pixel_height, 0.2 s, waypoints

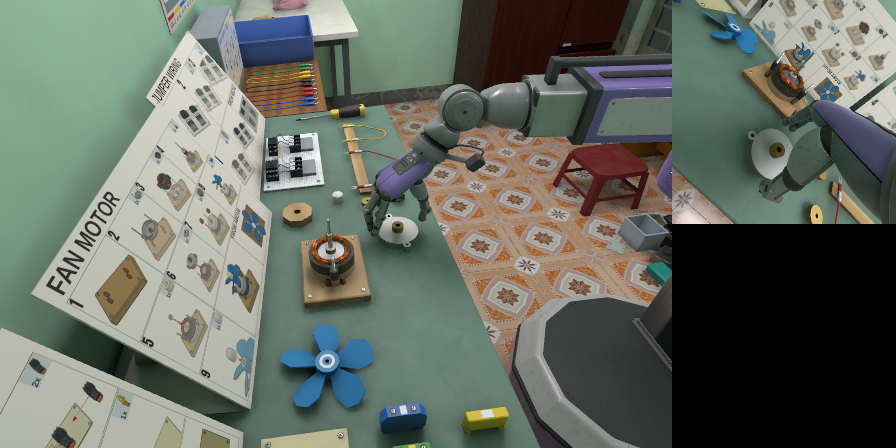R 83 502 583, 0 100 0, -96 0 -29, 86, tips 15 -3 122, 24 97 121, 6 98 123, -9 31 78, -18 32 70. Base. Camera 538, -4 65 76, 100 7 0

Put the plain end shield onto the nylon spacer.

R396223031500500500501t500500500i500500500m500500500r500500499l501501500
